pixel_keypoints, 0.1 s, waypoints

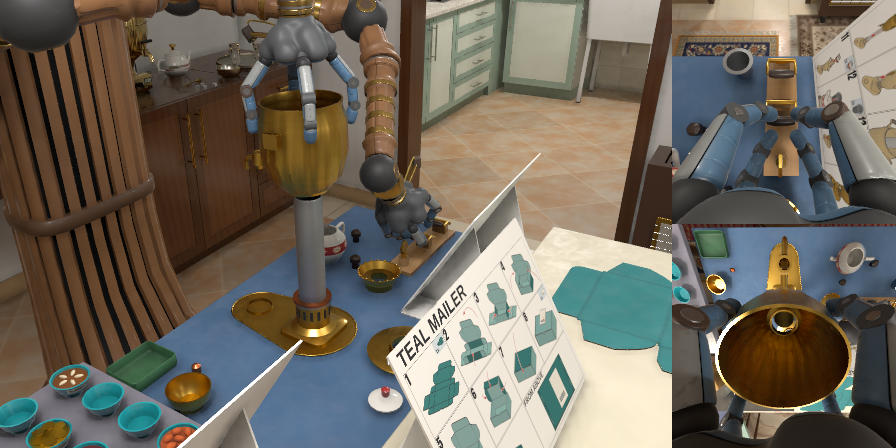R -60 -189 1148, 4 90 43, 98 -12 16, 155, tips 0 -88 180, 87 -1 179, 0 86 179, -87 0 179. L 199 10 1570, 39 41 83, 87 -46 -18, 34, tips 0 27 179, 26 0 179, 0 -27 179, -27 0 179. Base. Camera 1504, -2 -89 -45

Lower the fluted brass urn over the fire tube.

R454247510418355508505339506t500525500i455504496m500456496r545504496 L565472500587498500571511499t500500499i501500500m500500500r500500500 B500500500
